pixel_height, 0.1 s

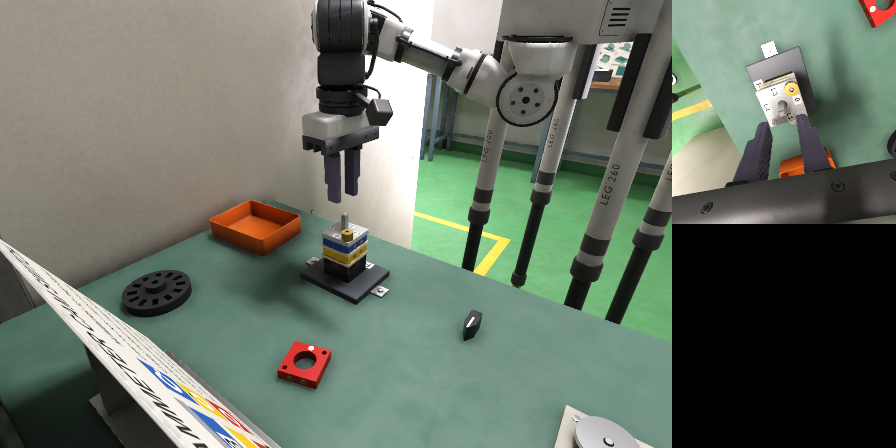R 8 227 534, 1 100 1, -70 1 -71, 27. Base. Camera 390, -1 47 88, 100 1 0

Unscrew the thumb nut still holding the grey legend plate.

R346204150500533500500 B500500500
